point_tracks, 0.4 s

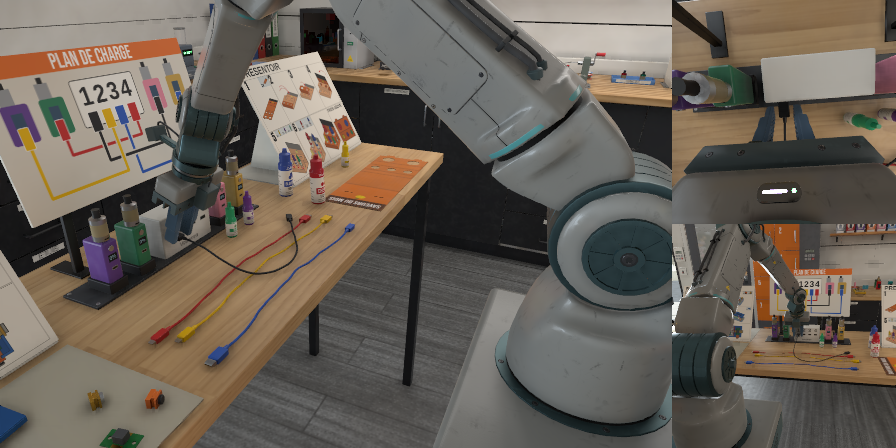R -267 12 844, -34 77 53, 42 -38 82, 26. Base. Camera 427, 0 -91 -42
0: (191.4, 171.7, 0.780)
1: (168.8, 235.5, 0.825)
2: (187.1, 224.9, 0.863)
base: (0.000, 0.000, 0.000)

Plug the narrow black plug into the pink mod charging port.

0: (202.1, 153.0, 0.777)
1: (180.8, 216.3, 0.829)
2: (198.4, 208.0, 0.861)
